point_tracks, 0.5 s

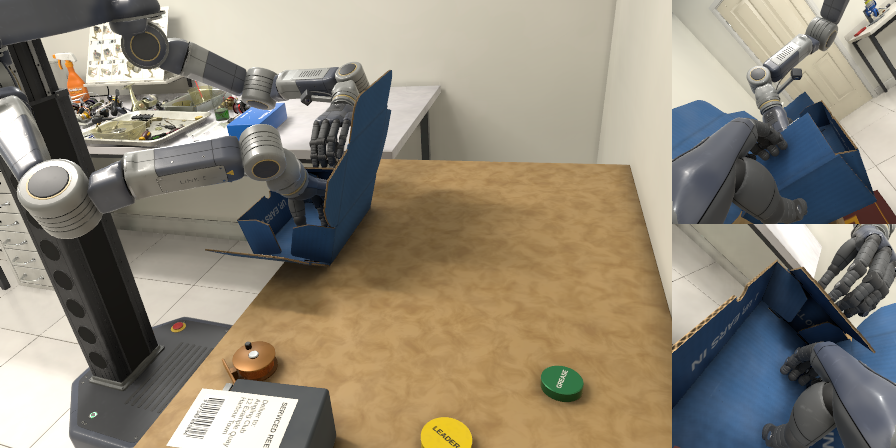R -34 15 993, 24 87 43, 40 -49 78, 64, tips 14 6 123, 21 86 125, 4 85 125, -13 86 122, -27 88 109. L -20 -123 1076, -3 100 -4, 34 4 94, 65, tips 15 -7 124, 21 -88 125, 4 -86 125, -13 -88 122, -28 -89 109. Base. Camera 1246, -12 -88 -46
0: (300.7, 173.3, 0.942)
1: (307.6, 242.0, 0.960)
2: (326.2, 220.1, 1.026)
3: (0.014, 0.006, 0.123)
4: (0.021, 0.086, 0.125)
5: (0.004, 0.085, 0.125)
6: (-0.013, 0.086, 0.122)
7: (-0.027, 0.088, 0.109)
10: (327.0, 106.0, 1.080)
11: (332.2, 166.5, 1.116)
12: (317.6, 160.2, 1.036)
13: (0.015, -0.007, 0.124)
14: (0.021, -0.088, 0.125)
15: (0.004, -0.086, 0.125)
16: (-0.013, -0.088, 0.122)
17: (-0.028, -0.089, 0.109)
base: (0.000, 0.000, 0.000)

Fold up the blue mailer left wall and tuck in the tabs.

0: (301.1, 180.3, 0.945)
1: (308.3, 248.2, 0.965)
2: (326.0, 226.5, 1.028)
3: (0.015, 0.008, 0.124)
4: (0.021, 0.084, 0.126)
10: (326.6, 107.1, 1.074)
11: (332.6, 167.1, 1.116)
12: (317.8, 163.1, 1.036)
14: (0.022, -0.087, 0.125)
16: (-0.013, -0.087, 0.122)
17: (-0.028, -0.090, 0.109)
